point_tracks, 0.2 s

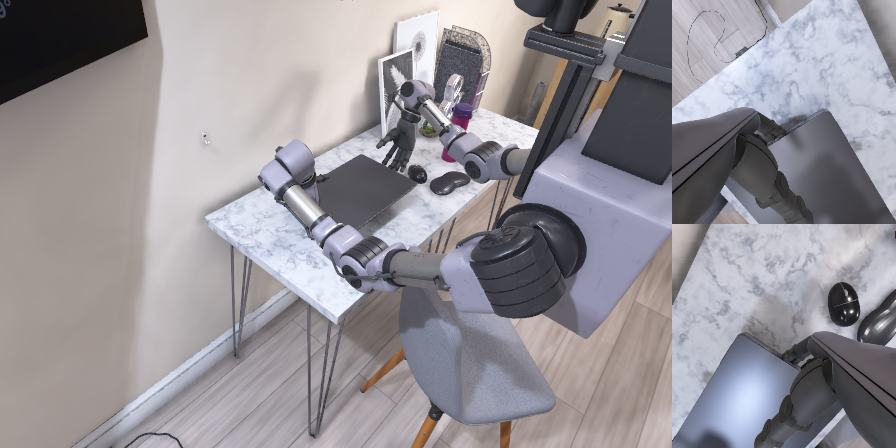R 149 -214 1411, -65 73 -19, 27 46 84, 96, tips 15 -12 123, 26 104 125, 5 108 125, -16 105 122, -40 102 103. L -48 -78 1235, 49 -7 87, 36 -89 -27, 96, tips 15 12 123, 26 -104 125, 5 -109 125, -16 -105 122, -40 -102 103. Base. Camera 871, 8 -76 -65
0: (405.2, 129.9, 1.434)
1: (378.4, 144.7, 1.362)
2: (385.0, 166.3, 1.460)
3: (0.015, -0.012, 0.123)
4: (0.026, 0.104, 0.125)
5: (0.005, 0.108, 0.125)
6: (-0.016, 0.105, 0.122)
7: (-0.040, 0.102, 0.103)
10: (293.3, 195.7, 1.130)
11: (325.2, 176.0, 1.219)
12: (310.8, 213.9, 1.250)
13: (0.015, 0.012, 0.123)
14: (0.026, -0.104, 0.125)
15: (0.005, -0.109, 0.125)
16: (-0.016, -0.105, 0.122)
17: (-0.040, -0.102, 0.103)
base: (0.000, 0.000, 0.000)

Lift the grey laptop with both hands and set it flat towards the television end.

0: (400.4, 132.5, 1.430)
1: (374.1, 145.5, 1.354)
2: (378.8, 167.5, 1.443)
4: (0.025, 0.099, 0.126)
5: (0.005, 0.078, 0.125)
6: (-0.015, 0.096, 0.124)
10: (297.3, 193.2, 1.140)
11: (328.5, 172.1, 1.223)
12: (316.7, 207.2, 1.259)
14: (0.025, -0.094, 0.127)
15: (0.005, -0.075, 0.124)
16: (-0.015, -0.092, 0.125)
base: (-0.026, -0.033, 0.000)
